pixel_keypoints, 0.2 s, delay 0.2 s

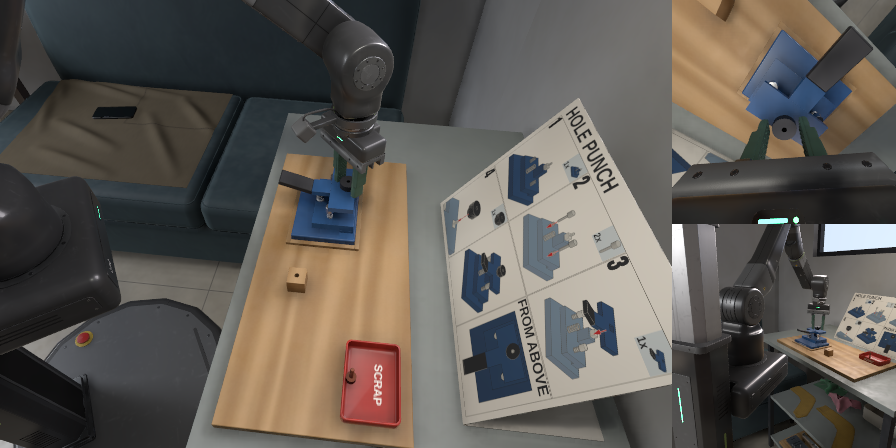R 22 -74 682, -4 64 77, -59 -64 50, 38. Camera 1346, 3 -64 -77

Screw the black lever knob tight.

R515352501526442513496430487
